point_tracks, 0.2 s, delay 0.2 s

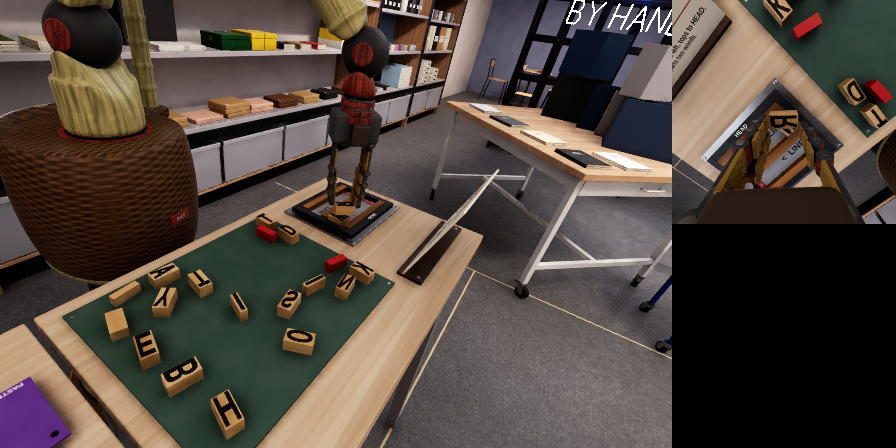R 18 -62 726, -12 84 52, -97 1 -24, 41. Base. Camera 411, 12 -84 -53
0: (351.3, 140.3, 0.663)
1: (356.8, 194.3, 0.733)
2: (329.6, 194.1, 0.718)
base: (0.000, 0.000, 0.000)

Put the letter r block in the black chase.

0: (356.4, 139.6, 0.691)
1: (360.5, 194.7, 0.748)
2: (336.8, 188.0, 0.762)
